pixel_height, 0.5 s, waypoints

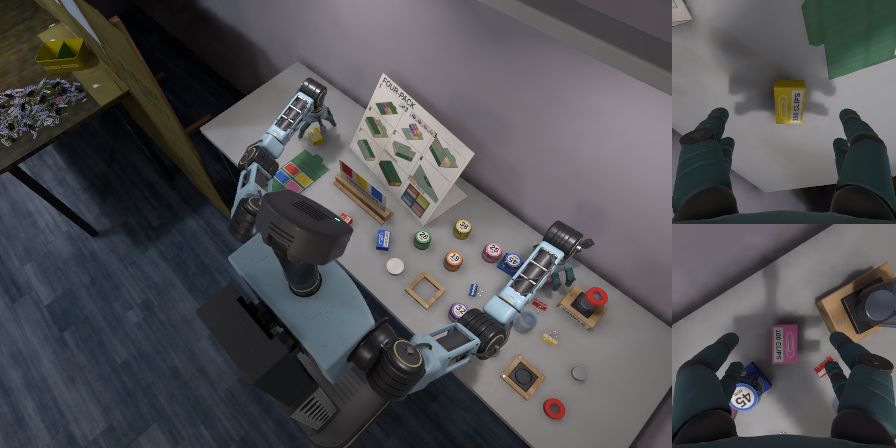R 526 1152 469, 25 97 6, 24 0 -97, 95, tips 19 -55 131, 19 56 132, -19 56 132, -19 -56 132. L -166 1162 1058, -9 97 24, -93 0 -37, 112, tips 19 66 131, 19 -66 131, -19 -66 131, -19 66 131. Base. Camera 1233, -7 87 48, 100 8 0

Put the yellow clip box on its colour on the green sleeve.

R548270061500499499462t500517500i500480500m500480500r500520500 L315125070t500500500i500500500m500500500r500500500 B500500500
